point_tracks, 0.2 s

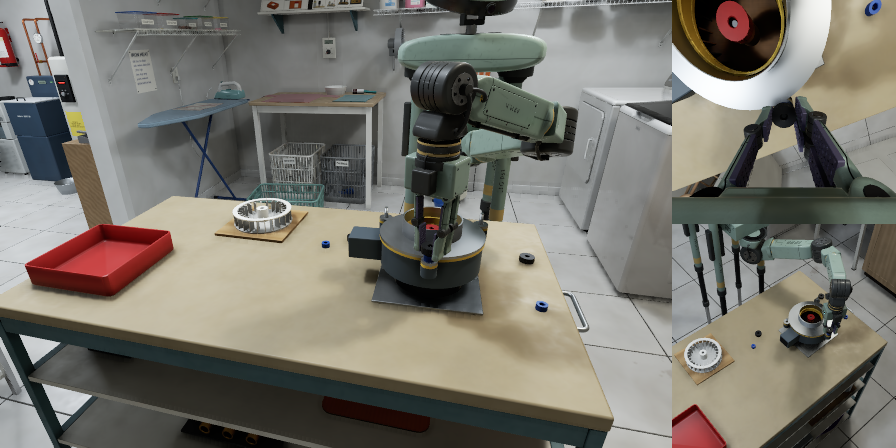R 157 31 663, 3 91 42, 74 26 -61, 27. Base. Camera 456, -3 -91 -42
0: (435.5, 172.5, 0.612)
1: (417.4, 237.9, 0.677)
2: (442.9, 246.3, 0.648)
base: (0.000, 0.000, 0.000)

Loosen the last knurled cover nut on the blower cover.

0: (435.6, 172.4, 0.612)
1: (418.5, 240.4, 0.668)
2: (441.5, 243.3, 0.657)
